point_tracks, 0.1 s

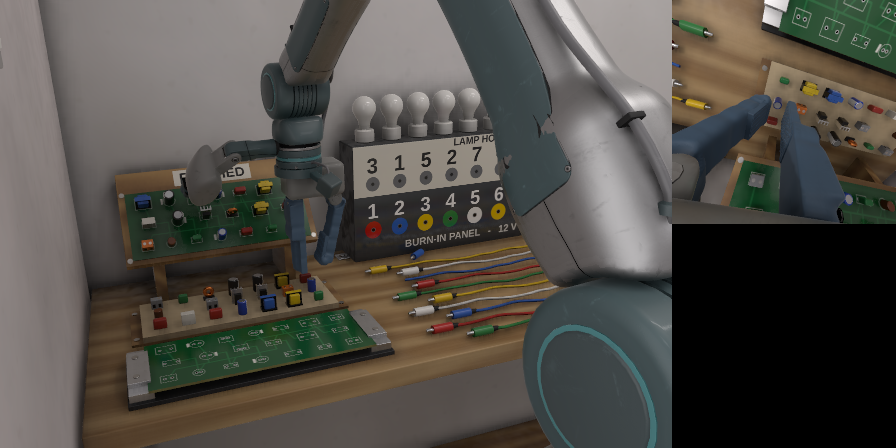R -46 55 904, 4 95 32, -94 14 -31, 18. Base. Camera 398, -3 -95 -32
0: (299.2, 181.6, 0.865)
1: (316.1, 258.9, 0.910)
2: (291.4, 263.0, 0.898)
base: (0.000, 0.000, 0.000)

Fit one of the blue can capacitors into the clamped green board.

0: (299.7, 185.2, 0.867)
1: (316.5, 262.2, 0.912)
2: (291.8, 266.3, 0.900)
